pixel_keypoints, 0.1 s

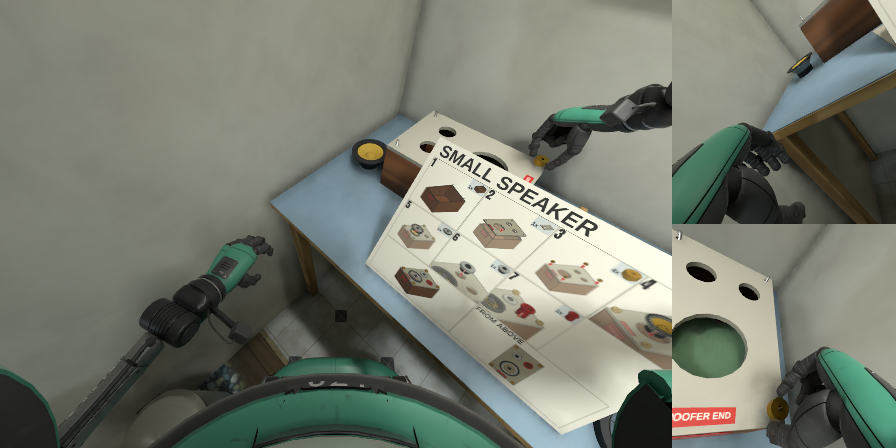R 450 -146 543, 2 57 82, -28 -79 55, 18, tips 13 23 125, 18 67 125, 6 44 72, -10 41 65, -21 40 59. L -172 95 582, 15 19 97, -34 93 -13, 46, tips 15 -17 124, 21 -77 125, 4 -77 125, -13 -77 121, -27 -79 109. Base. Head 0 50. Camera 528, -1 -56 -83

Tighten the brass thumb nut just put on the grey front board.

R749319500709405505700392495t486507500i513493500m500500499r500500500l500500500 L397556500420581500432537501t500500500i500499501m501500500r500500500l500500500 B500500500
